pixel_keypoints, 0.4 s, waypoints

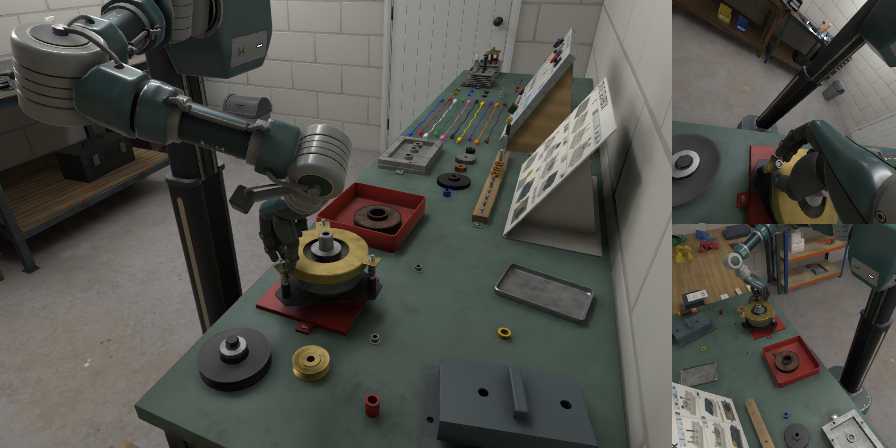R -83 54 723, 3 86 51, -57 -41 72, 21, tips 15 29 124, 24 64 125, 7 65 125, -10 40 66, -21 39 60. Base. Camera 534, -2 -86 -51

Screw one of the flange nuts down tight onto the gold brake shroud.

R441449501457549517438547484t500504500i500496500m500494500r500500500l501500499
